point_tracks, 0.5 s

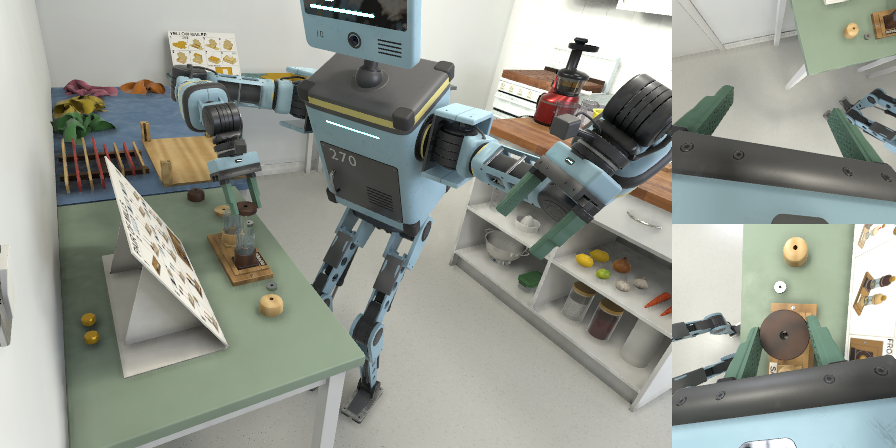R -213 -41 1051, 24 96 13, -72 27 -64, 51. L 269 4 646, -60 71 37, -6 -50 87, 110. Base. Camera 678, 11 -87 -49
0: (230.9, 155.7, 1.035)
1: (257.4, 202.0, 1.074)
2: (231.6, 209.5, 1.029)
10: (587.7, 162.2, 0.601)
11: (503.6, 204.7, 0.702)
12: (541.6, 250.1, 0.589)
base: (0.000, 0.000, 0.000)

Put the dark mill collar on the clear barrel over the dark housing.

0: (230.8, 171.3, 1.055)
1: (255.1, 216.8, 1.091)
2: (233.3, 223.6, 1.052)
10: (587.7, 162.4, 0.601)
11: (503.6, 204.8, 0.702)
12: (541.6, 250.3, 0.589)
